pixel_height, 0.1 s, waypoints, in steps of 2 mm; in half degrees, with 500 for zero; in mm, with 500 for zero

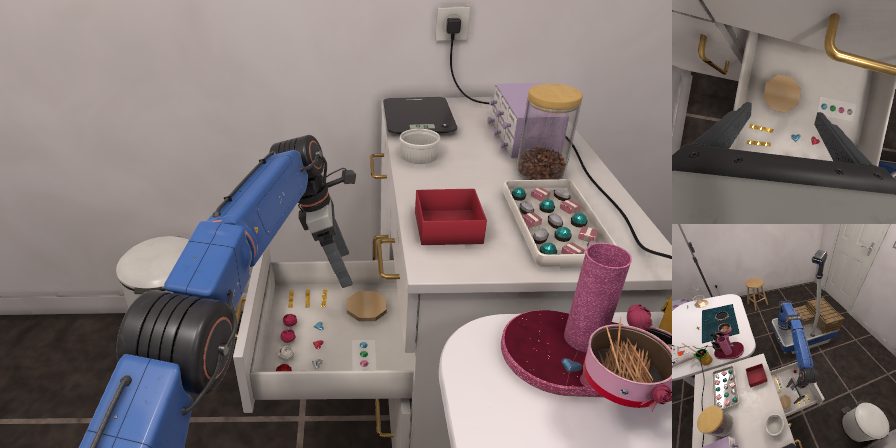R -7 766 984, 32 95 -5, 4 -7 -100, 110. Camera 1362, -2 55 83, 100 3 0

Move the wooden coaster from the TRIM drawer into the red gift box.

R351271288508508505500
